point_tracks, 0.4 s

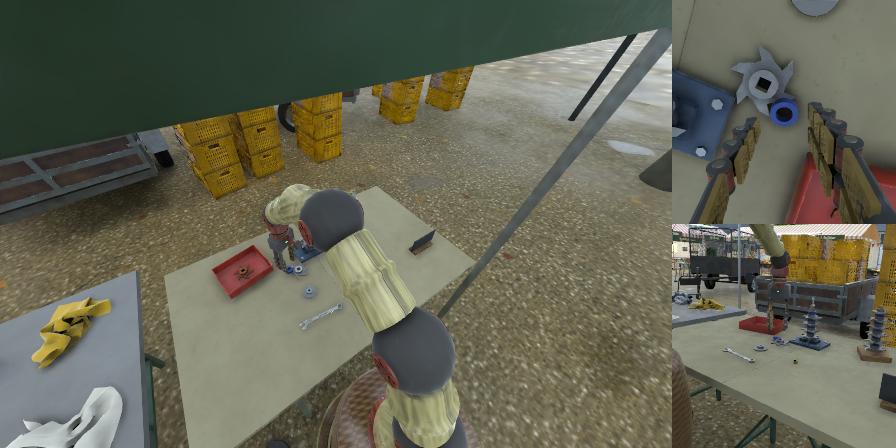R -204 160 950, -1 70 71, -50 61 -61, 48. Base. Camera 859, 0 -70 -71
0: (281.8, 242.7, 0.864)
1: (291.4, 255.4, 0.971)
2: (281.1, 267.1, 0.929)
base: (0.000, 0.000, 0.000)

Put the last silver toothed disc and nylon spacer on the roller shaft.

0: (282.6, 245.6, 0.875)
1: (291.9, 257.7, 0.982)
2: (281.9, 269.4, 0.940)
